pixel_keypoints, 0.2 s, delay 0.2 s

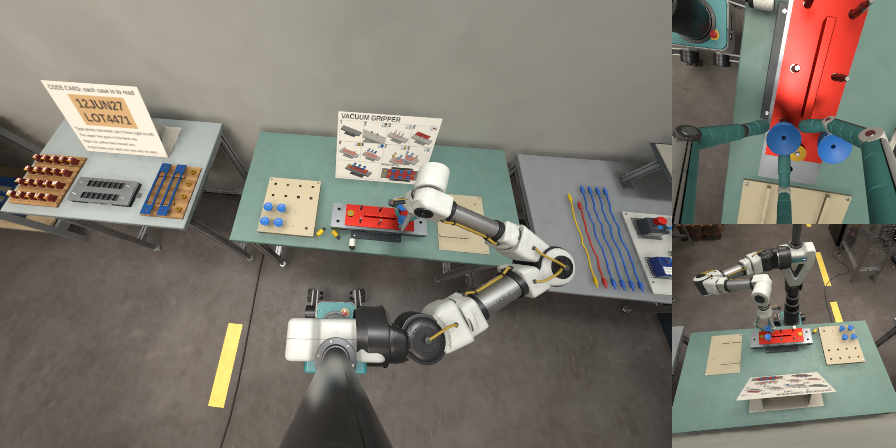R 259 -14 866, 2 35 94, 41 -86 31, 39, tips 0 -26 198, 23 13 199, -22 13 198. Base. Camera 954, -1 -36 -93

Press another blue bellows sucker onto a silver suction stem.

R568467465556500467562476472t500496502i504502501m496502501 B500500500
